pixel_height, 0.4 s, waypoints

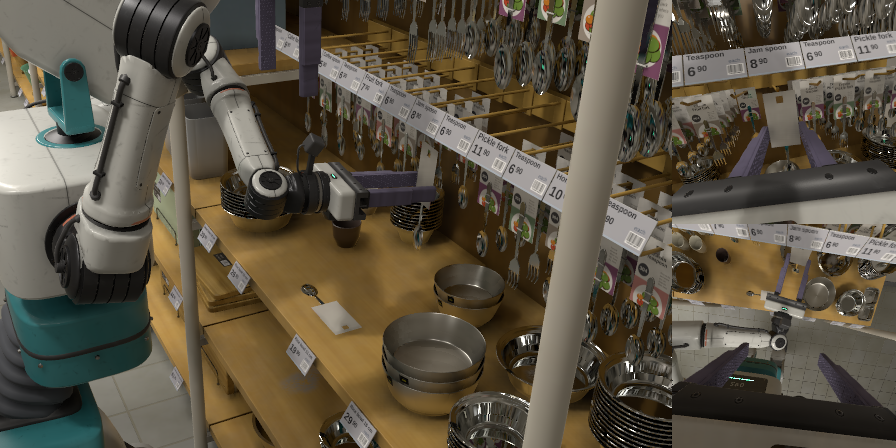R -62 309 1076, 0 100 0, 46 0 -89, 128. L 147 521 1175, 94 8 34, 34 -1 -94, 54. Camera 829, 1 45 89, 100 -2 0

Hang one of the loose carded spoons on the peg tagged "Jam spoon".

R286072520 L427175324500500500495
